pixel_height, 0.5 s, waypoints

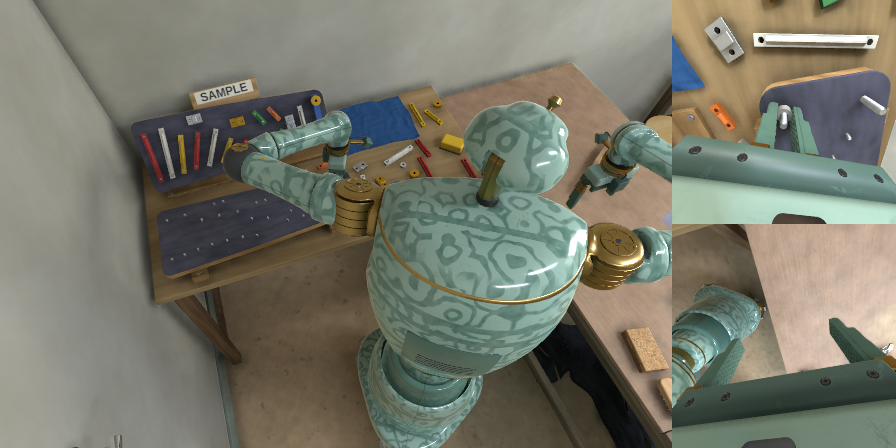R 621 944 676, 0 100 1, 95 0 32, 110. L -39 1050 859, 0 100 0, -9 0 -100, 17. Base. Camera 1120, -4 84 54, 100 5 0

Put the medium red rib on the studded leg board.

R590196175 L339174071500500500514 B500500500
